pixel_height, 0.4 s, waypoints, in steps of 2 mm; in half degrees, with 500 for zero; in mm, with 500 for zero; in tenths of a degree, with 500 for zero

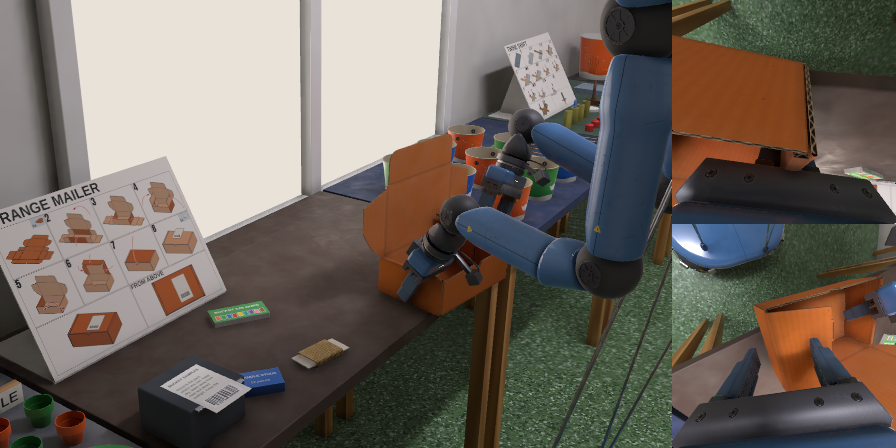R 330 645 1608, -34 91 -24, -62 -41 -67, 70. L 150 729 1452, -36 87 33, -67 0 -74, 13. Base. Camera 1513, 0 37 93, 100 -1 0

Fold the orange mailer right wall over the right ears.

R477242412543508499494 L408293390501501501491 B500500500
